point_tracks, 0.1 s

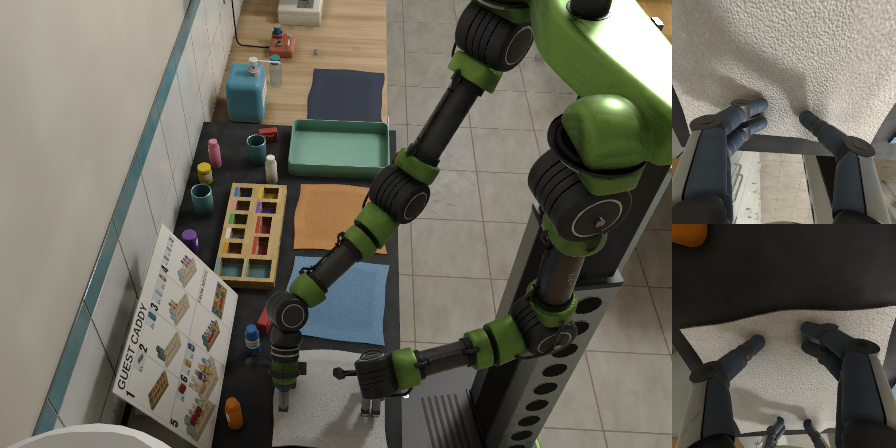R -111 383 1533, -3 67 74, 5 -74 67, 39, tips 0 -30 146, 12 26 146, -12 27 146. L 76 392 1532, -2 67 74, 5 -74 67, 34, tips 0 25 145, 12 -26 146, -12 -26 146. Base. Camera 1416, 2 -67 -74
0: (284.0, 365.8, 1.445)
1: (284.3, 405.4, 1.514)
2: (286.9, 381.5, 1.553)
3: (0.000, -0.030, 0.146)
4: (0.012, 0.026, 0.146)
5: (-0.012, 0.027, 0.146)
10: (372.3, 370.0, 1.443)
11: (369.1, 386.3, 1.550)
12: (368.7, 408.2, 1.514)
13: (0.000, 0.025, 0.145)
14: (0.012, -0.026, 0.146)
15: (-0.012, -0.026, 0.146)
base: (0.000, 0.000, 0.000)

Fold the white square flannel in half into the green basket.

0: (284.3, 365.9, 1.447)
1: (284.5, 406.4, 1.514)
2: (287.3, 380.5, 1.557)
3: (0.000, -0.031, 0.146)
4: (0.012, 0.029, 0.147)
5: (-0.012, 0.030, 0.147)
10: (372.3, 370.4, 1.444)
11: (369.3, 383.2, 1.557)
12: (368.8, 412.1, 1.510)
13: (0.000, 0.034, 0.146)
14: (0.012, -0.032, 0.148)
15: (-0.012, -0.033, 0.148)
